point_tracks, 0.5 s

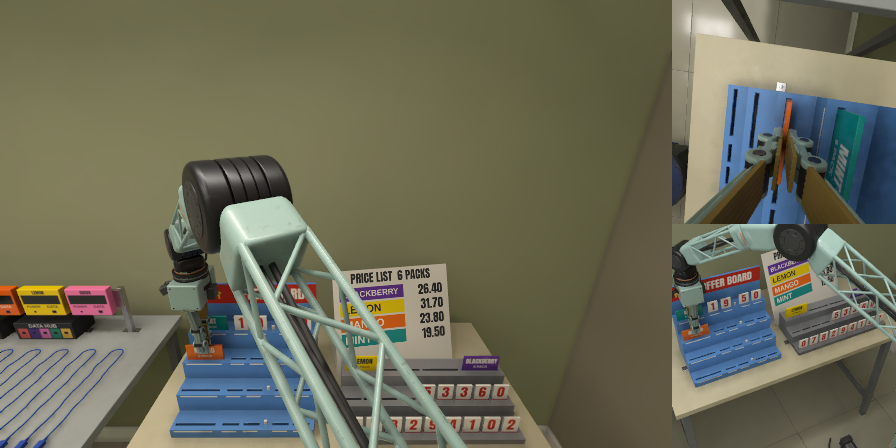R -397 364 919, 0 94 34, 0 -34 94, 4. Base. Camera 857, 0 -94 -34
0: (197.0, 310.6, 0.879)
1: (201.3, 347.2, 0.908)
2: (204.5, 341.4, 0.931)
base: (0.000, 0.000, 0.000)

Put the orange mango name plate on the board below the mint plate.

0: (197.0, 310.7, 0.879)
1: (200.5, 348.8, 0.903)
2: (205.4, 340.1, 0.937)
